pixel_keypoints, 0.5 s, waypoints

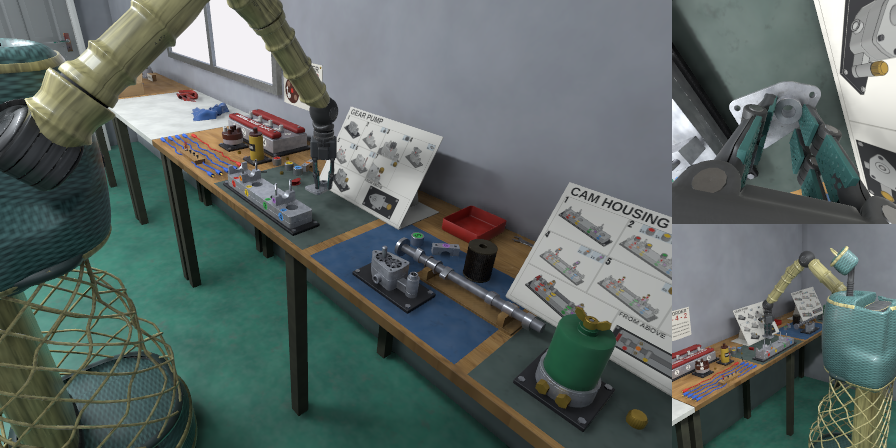R -40 -140 1370, -2 87 50, 100 2 0, 27. Base. Camera 641, 2 -87 -49

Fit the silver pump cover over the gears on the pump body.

R493371453490426454496425457 B500500500
